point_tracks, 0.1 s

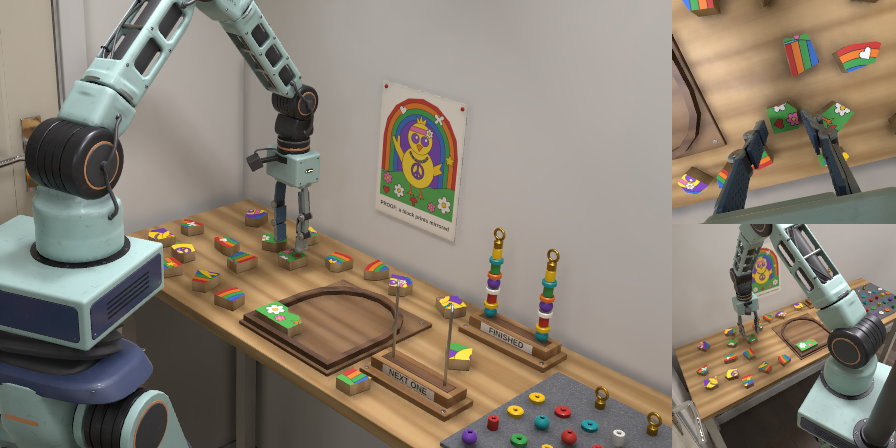R -90 24 1925, -5 92 40, -67 -32 67, 55. Base. Camera 848, 4 -92 -39
0: (291.5, 178.4, 1.878)
1: (302.0, 241.1, 1.900)
2: (278.0, 228.7, 1.950)
base: (0.000, 0.000, 0.000)

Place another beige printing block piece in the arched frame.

0: (291.3, 187.1, 1.885)
1: (302.2, 249.3, 1.908)
2: (278.3, 236.9, 1.958)
